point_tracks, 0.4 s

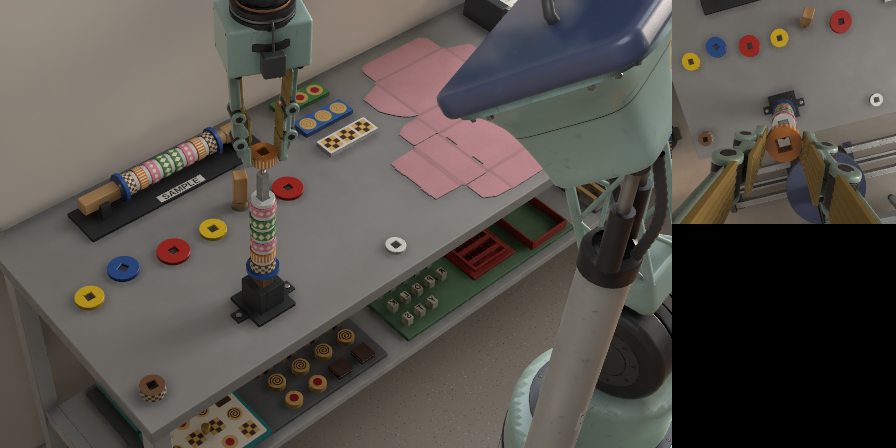R -108 -117 1664, -4 71 71, 95 -20 26, 41. Base. Camera 1463, 4 -70 -71
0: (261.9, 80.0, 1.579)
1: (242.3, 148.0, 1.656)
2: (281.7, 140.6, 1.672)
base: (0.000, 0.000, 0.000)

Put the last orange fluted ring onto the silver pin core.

0: (261.3, 86.0, 1.587)
1: (243.7, 153.1, 1.665)
2: (279.2, 146.3, 1.679)
